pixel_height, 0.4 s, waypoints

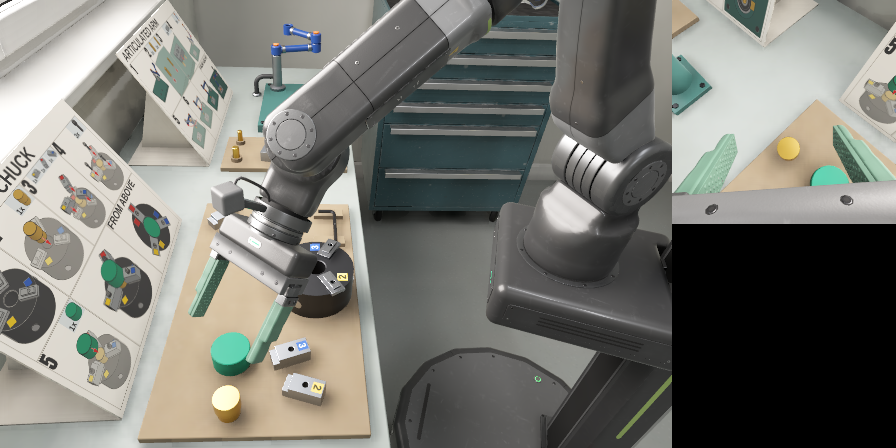R -107 429 328, -41 75 -51, -78 0 62, 88. Base. Camera 602, 2 64 77, 100 -4 0

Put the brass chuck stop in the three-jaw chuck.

R243361089499500500479 B500500500
